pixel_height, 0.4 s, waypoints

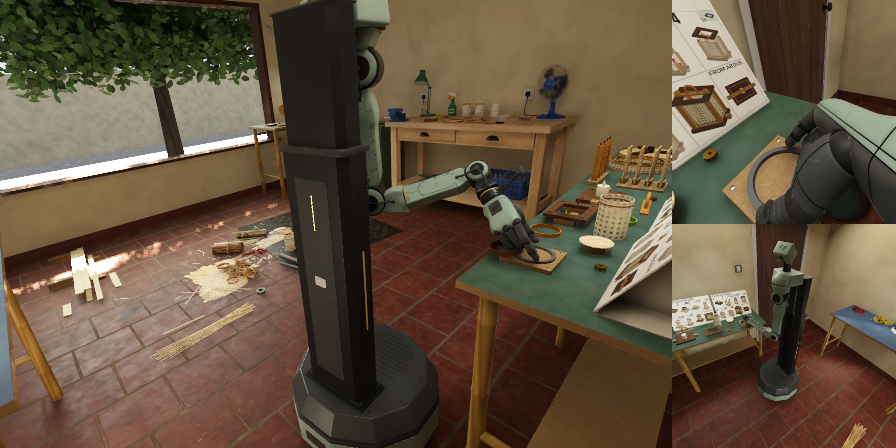R 505 459 872, 59 75 -30, -45 0 -89, 61, tips 19 2 149, 20 111 150, 8 52 90, -13 48 80. Base. Camera 499, -3 37 93, 100 8 0

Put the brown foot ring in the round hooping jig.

R533243045500501500509t500494500i500505500m500500500r500500500 B500500500
